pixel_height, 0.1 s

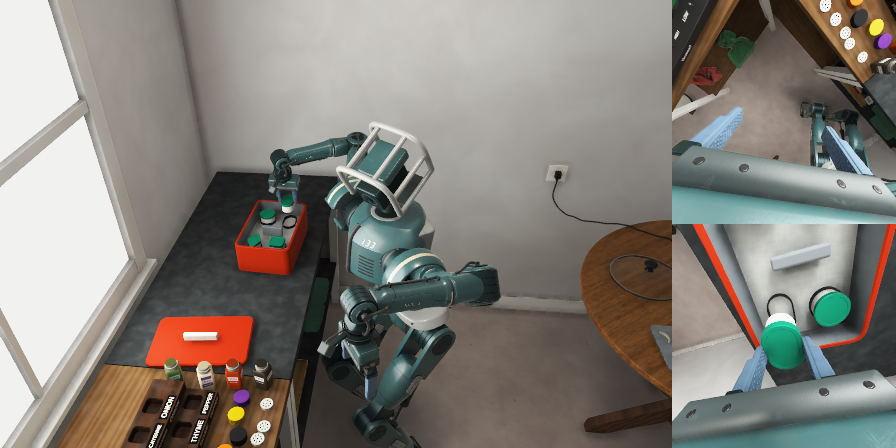R -216 1170 1812, 4 97 23, -98 0 18, 49. L 27 983 804, 0 100 0, -39 0 92, 110. Base. Camera 1351, -1 58 81, 100 2 0

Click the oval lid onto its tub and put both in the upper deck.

R287200173500500499490 L357371368 B500500500
